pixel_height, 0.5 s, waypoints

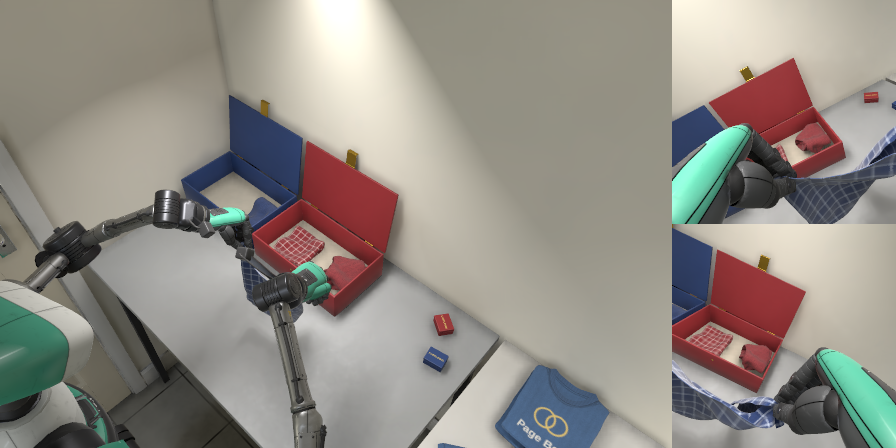R -86 909 661, -18 96 23, 68 -4 73, 0, tips 13 41 125, 17 52 126, 4 48 126, -12 47 122, -27 49 109. L -218 905 782, 24 97 -10, -68 9 -73, 0, tips 15 -42 125, 21 -52 126, 4 -50 125, -13 -47 122, -27 -49 110. Base. Camera 1205, -1 73 69, 100 1 0

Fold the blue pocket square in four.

R296294278523506523500t505525489i503483494m501493496r500501500l500500500 L243240326524507523500t502477490i500513495m500505497r500499500l500500500 B500500500
